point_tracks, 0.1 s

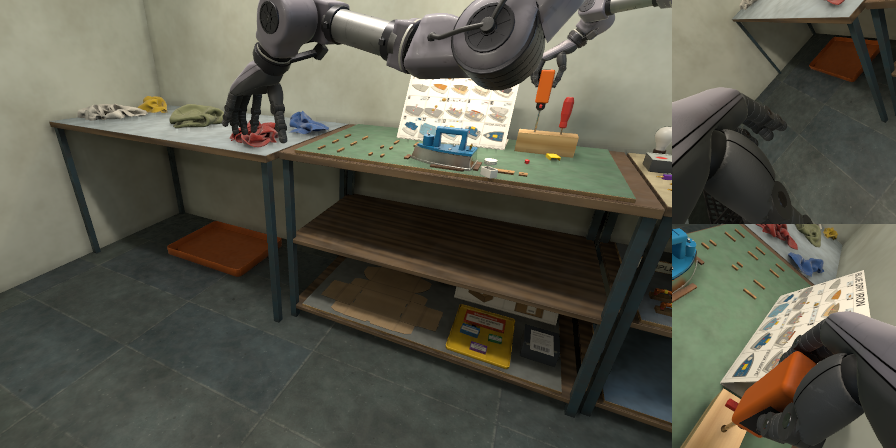R 725 -487 1289, -1 90 44, -89 -20 40, 36, tips 17 21 125, 23 72 126, 5 72 126, -12 62 121, -32 63 109. L -141 -183 742, -1 90 43, 70 31 -64, 96, tips 15 12 123, 26 -105 124, 5 -106 125, -16 -106 122, -40 -102 103. Base. Camera 1141, 1 -90 -43
0: (553.8, 43.6, 1.236)
1: (553.8, 82.5, 1.277)
2: (535.7, 81.7, 1.300)
3: (0.017, 0.021, 0.125)
4: (0.023, 0.072, 0.126)
5: (0.005, 0.072, 0.126)
6: (-0.012, 0.062, 0.121)
7: (-0.032, 0.063, 0.109)
10: (259.2, 65.8, 0.690)
11: (281.6, 135.9, 0.705)
12: (248.1, 126.8, 0.780)
13: (0.015, 0.012, 0.123)
14: (0.026, -0.105, 0.124)
15: (0.005, -0.106, 0.125)
16: (-0.016, -0.106, 0.122)
17: (-0.040, -0.102, 0.103)
base: (0.000, 0.000, 0.000)

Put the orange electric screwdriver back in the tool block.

0: (553.8, 43.0, 1.236)
1: (551.4, 81.9, 1.280)
2: (538.0, 81.3, 1.297)
3: (0.020, 0.054, 0.114)
4: (0.021, 0.052, 0.120)
5: (0.005, 0.060, 0.122)
6: (-0.012, 0.060, 0.121)
7: (-0.031, 0.063, 0.109)
10: (259.1, 65.6, 0.691)
11: (281.6, 135.7, 0.705)
12: (248.1, 126.7, 0.780)
